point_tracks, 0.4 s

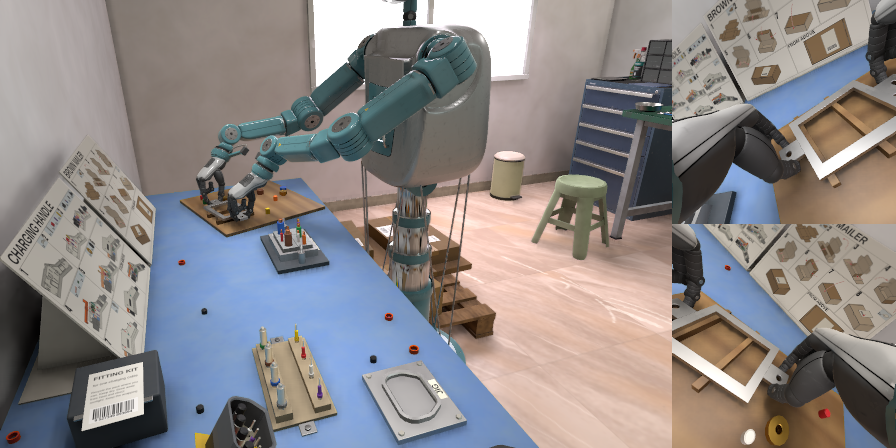R -397 -77 1526, 13 96 26, -76 26 -59, 11, tips 15 28 124, 15 64 125, 7 44 64. L -282 -23 1397, -9 86 51, 76 -27 59, 11, tips 15 -28 124, 15 -64 125, 7 -44 65. Base. Camera 554, -2 -92 -39
0: (205.7, 163.0, 1.495)
1: (217.5, 198.4, 1.535)
2: (208.8, 200.6, 1.517)
3: (0.015, 0.028, 0.124)
4: (0.015, 0.064, 0.125)
5: (0.007, 0.044, 0.064)
10: (240.1, 178.8, 1.336)
11: (245.2, 213.8, 1.406)
12: (235.9, 216.5, 1.388)
13: (0.015, -0.028, 0.124)
14: (0.015, -0.064, 0.125)
15: (0.007, -0.044, 0.065)
base: (0.000, 0.000, 0.000)

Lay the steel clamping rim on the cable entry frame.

0: (207.0, 147.0, 1.481)
1: (216.8, 183.7, 1.516)
2: (210.9, 184.9, 1.506)
3: (0.016, 0.044, 0.119)
4: (0.018, 0.049, 0.120)
5: (0.007, 0.045, 0.063)
10: (235.4, 162.4, 1.311)
11: (239.9, 199.3, 1.379)
12: (233.5, 200.8, 1.368)
13: (0.016, -0.043, 0.119)
14: (0.017, -0.050, 0.120)
15: (0.007, -0.044, 0.062)
